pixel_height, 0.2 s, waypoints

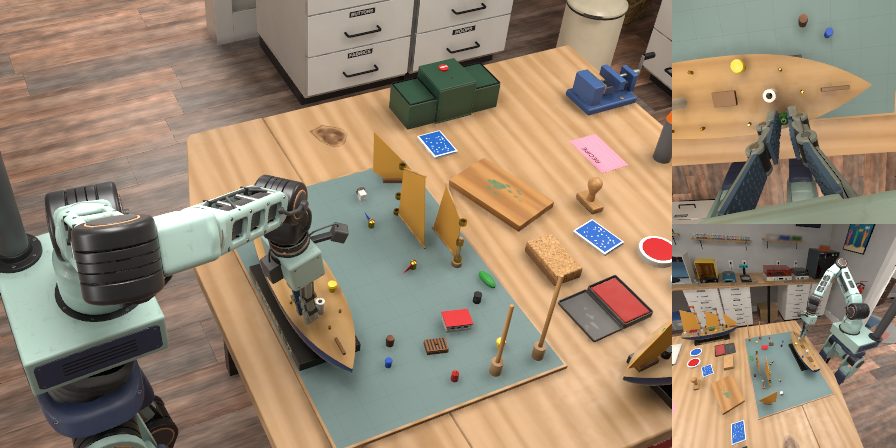R -20 1124 973, 14 98 10, 55 1 -83, 12. Base. Camera 1254, 2 69 73, 100 -3 0

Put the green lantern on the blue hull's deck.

R305310124500500500488 B500500500
